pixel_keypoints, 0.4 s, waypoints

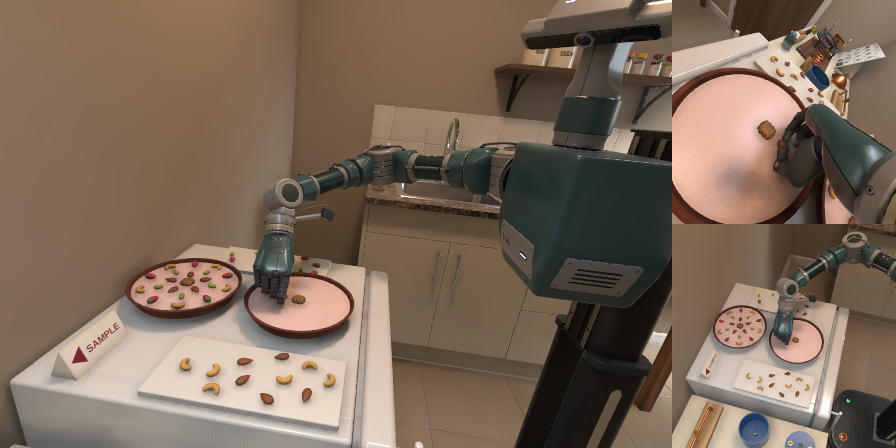R -117 160 724, -10 94 34, 5 35 -94, 2, tips 18 33 107, 19 57 108, 6 44 67, -10 41 60, -21 40 54. Base. Camera 432, 9 -94 -33

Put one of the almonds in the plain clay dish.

R447535501446607505444617497t500498500i500502500m500500500r500500500l500500500 B500500500
